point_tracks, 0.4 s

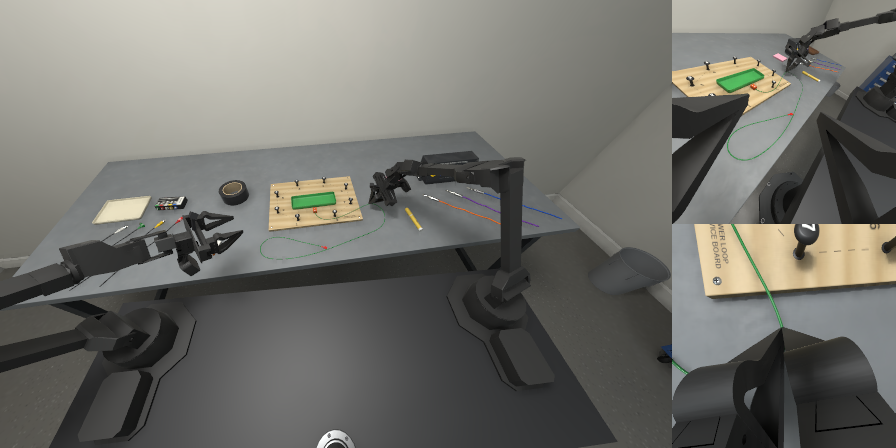R 150 -92 944, -42 52 74, -27 -86 44, 0. L -277 7 608, 76 -25 60, 62 56 -55, 66. Camera 1502, 0 -64 -77
0: (387.5, 182.7, 0.855)
1: (371.3, 203.2, 0.940)
2: (369.7, 199.2, 0.949)
10: (181.2, 238.5, 0.536)
11: (239.1, 234.8, 0.584)
12: (227.2, 216.9, 0.632)

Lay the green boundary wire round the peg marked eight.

0: (386.3, 180.9, 0.863)
1: (370.3, 201.1, 0.949)
2: (368.6, 197.2, 0.957)
10: (181.1, 238.6, 0.536)
11: (239.0, 234.8, 0.584)
12: (227.2, 216.9, 0.632)
